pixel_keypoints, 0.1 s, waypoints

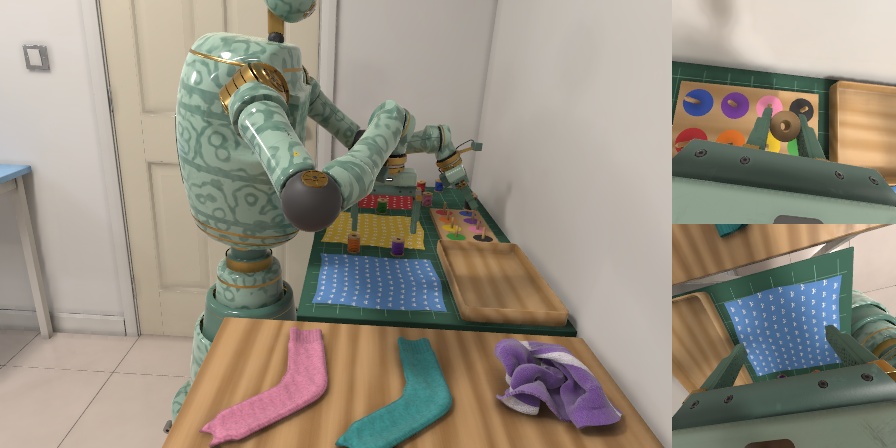R 99 4 1000, -3 93 36, -100 -5 3, 110. L 386 -62 1363, 53 82 21, -17 35 -92, 33. Base. Camera 521, 4 -93 -36

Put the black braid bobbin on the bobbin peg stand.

R552417499578504500515498500 L627424474649482478647475473 B501500500
